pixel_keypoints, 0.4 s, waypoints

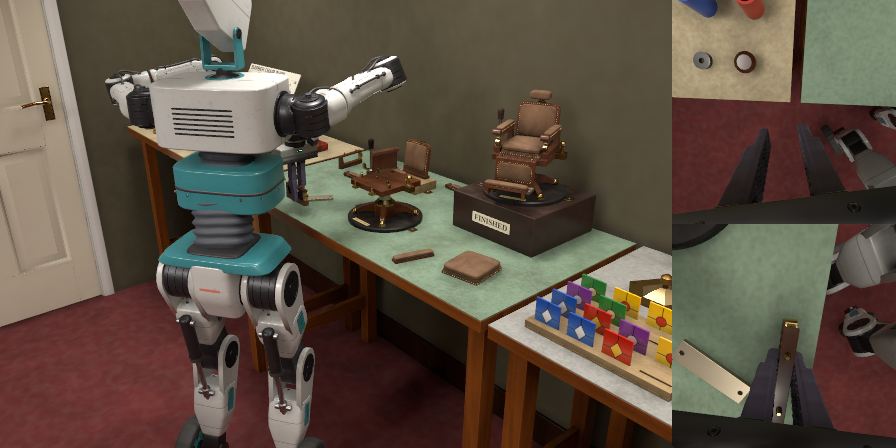R -117 -86 1974, 3 91 40, -82 25 -51, 15. L -392 -284 2191, 4 92 40, 73 25 -64, 33. Base. Camera 753, -4 -92 -40

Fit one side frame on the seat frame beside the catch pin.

R459402500464456498459458502 L382323500 B500500456
